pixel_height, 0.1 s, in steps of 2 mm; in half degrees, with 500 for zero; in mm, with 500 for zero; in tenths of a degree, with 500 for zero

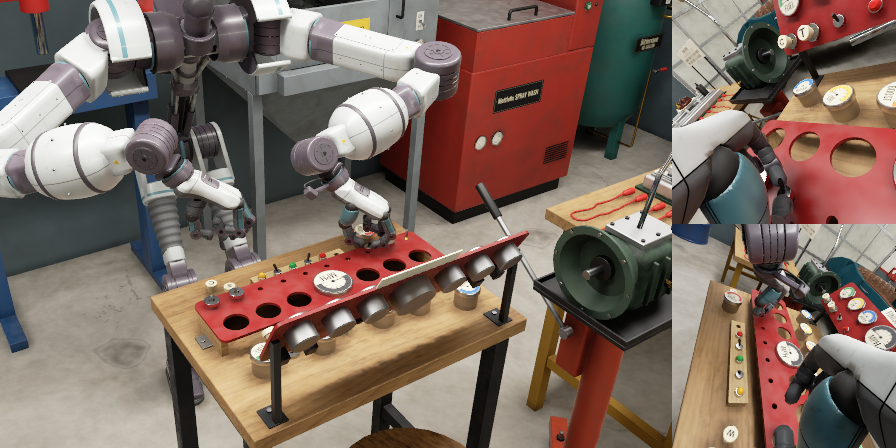R -215 825 1305, 0 100 0, 100 0 5, 15, tips 24 33 133, 26 83 136, 9 54 93. L 100 925 1449, 7 100 2, -99 7 10, 3, tips 24 -41 134, 27 -73 136, 9 -56 78. Base. Camera 1806, 1 51 86, 100 -3 0

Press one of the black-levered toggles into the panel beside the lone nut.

R220239491500500500499t500500499i500499499m500501500 L368247439500500500497t501491496i501509496m500500500 B500500500
